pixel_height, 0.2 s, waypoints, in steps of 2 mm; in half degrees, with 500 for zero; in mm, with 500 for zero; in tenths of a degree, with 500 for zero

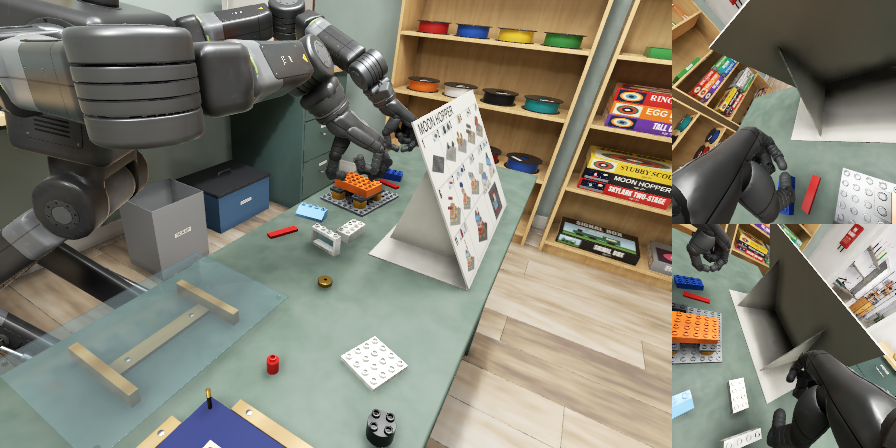R 59 276 658, 1 100 -1, 99 0 17, 24, tips 17 19 106, 16 74 108, 6 43 74, -10 40 66, -22 39 59. L 191 318 975, 0 100 0, -99 0 -15, 0, tips 17 -36 107, 19 -54 108, 6 -44 74, -10 -40 66, -21 -39 60. Base. Camera 1173, 4 49 87, 100 -8 0

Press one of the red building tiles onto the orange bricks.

R356181448500500500499t500500500i500500500m500500499r500500500l501500499 L396151427500534500500t500498500i500502500m500500500r500500499l500500500
